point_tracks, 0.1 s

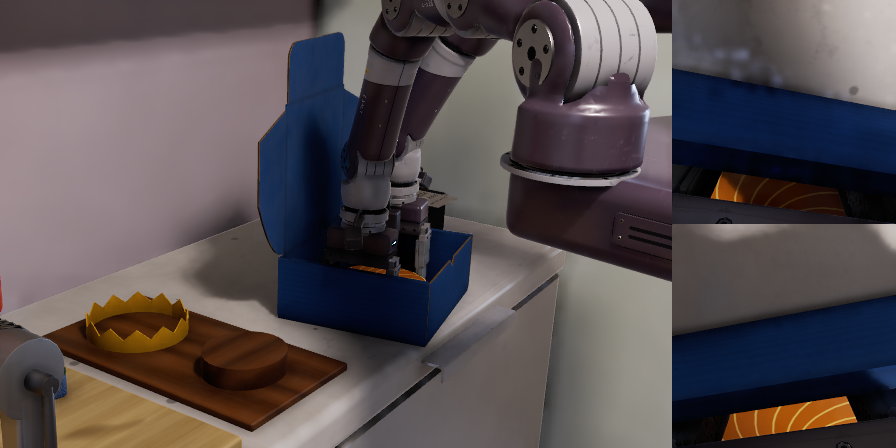R 96 75 1512, -1 94 34, 93 14 -35, 80. L 32 124 1359, -6 96 26, -93 -15 34, 80. Base. Camera 555, 4 -95 -30
0: (395.6, 199.1, 1.472)
1: (364.7, 263.6, 1.530)
2: (422.3, 272.9, 1.494)
10: (362.1, 228.7, 1.328)
11: (325.7, 300.5, 1.376)
12: (388.9, 312.6, 1.342)
base: (0.000, 0.000, 0.000)

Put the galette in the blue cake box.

0: (395.6, 202.5, 1.471)
1: (364.6, 267.0, 1.528)
2: (421.6, 276.6, 1.493)
10: (362.6, 230.2, 1.331)
11: (326.7, 301.3, 1.381)
12: (389.0, 313.6, 1.347)
